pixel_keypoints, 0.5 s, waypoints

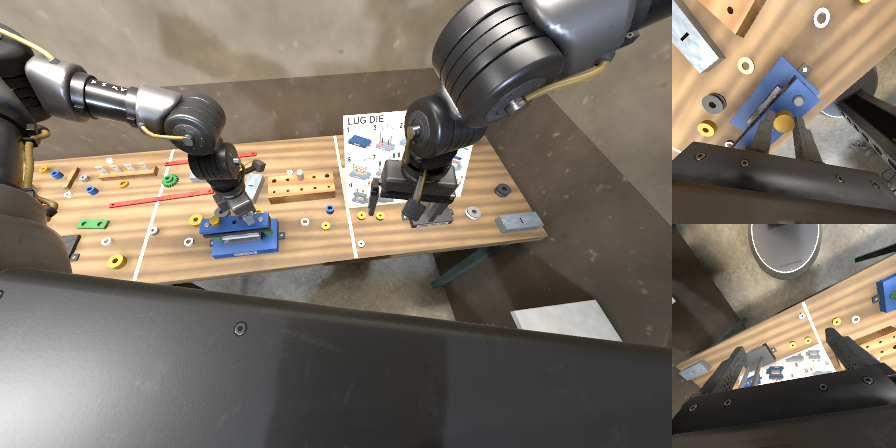R 133 -24 466, 0 48 88, -99 -10 6, 110. L -246 -22 638, -3 49 87, 58 71 -39, 26. Base. Camera 695, 0 -48 -88

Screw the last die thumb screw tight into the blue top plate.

R583421500 L396448499412492507411482494 B500500500
